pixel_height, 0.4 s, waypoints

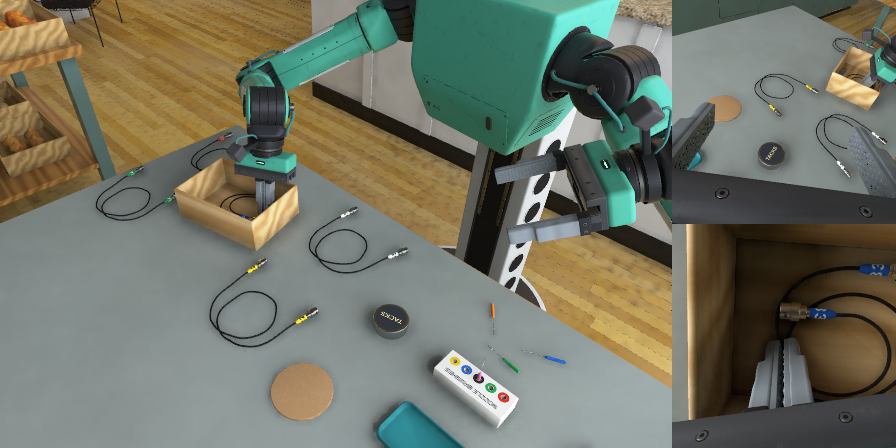R -148 619 779, -8 97 -24, -95 -1 31, 2. L 214 371 479, -92 37 12, 13 0 99, 110. Camera 640, 0 65 76, 100 1 0

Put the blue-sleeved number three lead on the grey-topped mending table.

R262202036499500501498 L510201269
